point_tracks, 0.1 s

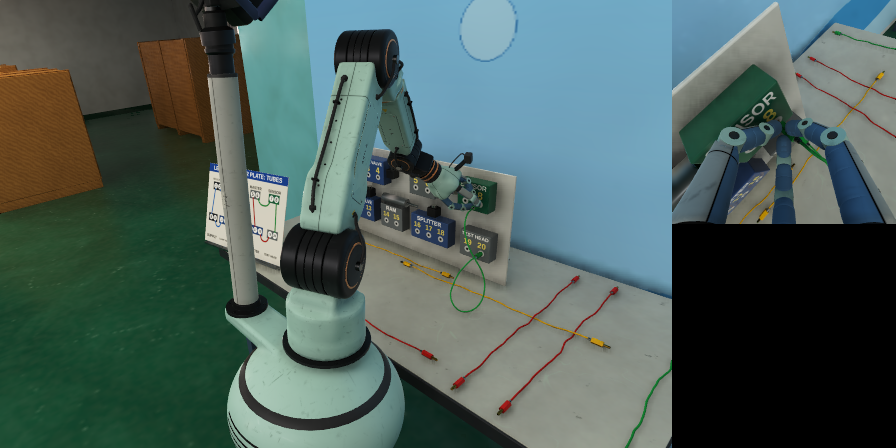R 376 -59 1206, 80 48 36, -32 85 -41, 7, tips 0 -12 146, 10 5 145, -11 6 146. Base. Camera 738, -7 -91 -41
0: (440.8, 178.8, 1.163)
1: (473.2, 197.2, 1.212)
2: (471.2, 205.5, 1.200)
3: (0.000, -0.012, 0.146)
4: (0.010, 0.005, 0.145)
5: (-0.011, 0.006, 0.146)
base: (0.000, 0.000, 0.000)

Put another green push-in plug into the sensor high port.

0: (440.0, 180.0, 1.159)
1: (472.6, 196.3, 1.211)
2: (470.4, 207.3, 1.196)
3: (0.000, -0.017, 0.146)
4: (0.014, 0.007, 0.145)
5: (-0.014, 0.008, 0.146)
